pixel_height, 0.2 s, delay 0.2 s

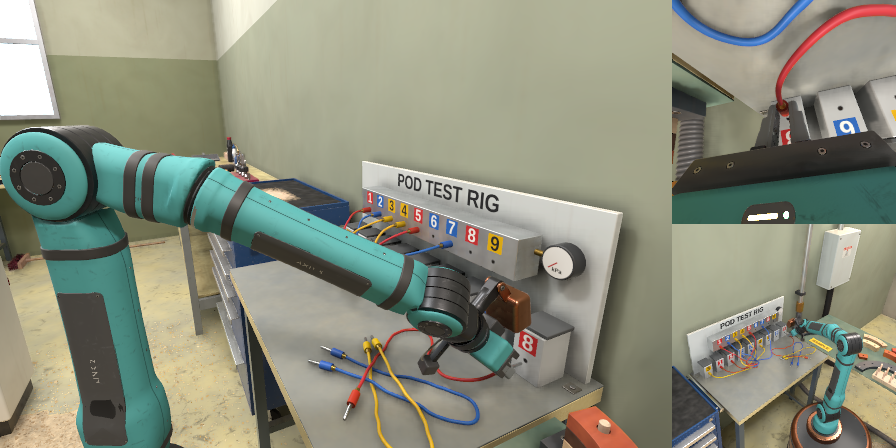R 281 432 559, 61 74 29, -43 0 90, 14. Camera 479, -1 28 96, 100 2 0

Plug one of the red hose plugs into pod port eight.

R509363047500499500486
